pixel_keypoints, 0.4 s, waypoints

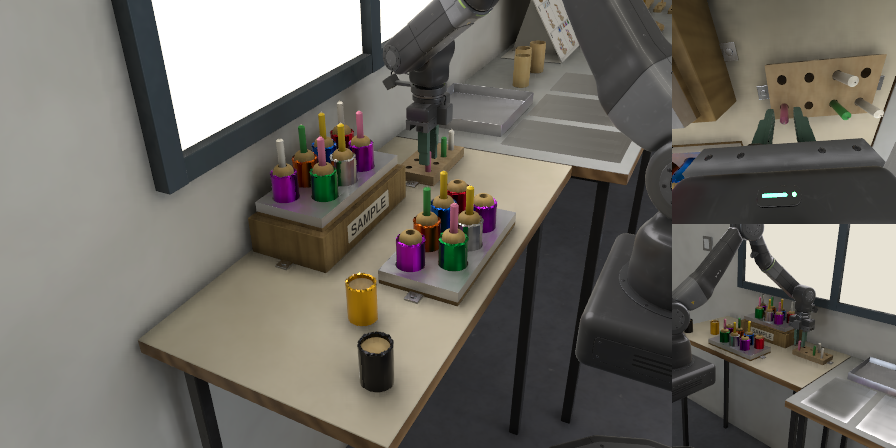R 189 -140 1309, 6 86 50, 52 -46 72, 27. Base. Camera 607, -7 -86 -50

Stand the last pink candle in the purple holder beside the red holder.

R591313500588400506593393494 B500500500
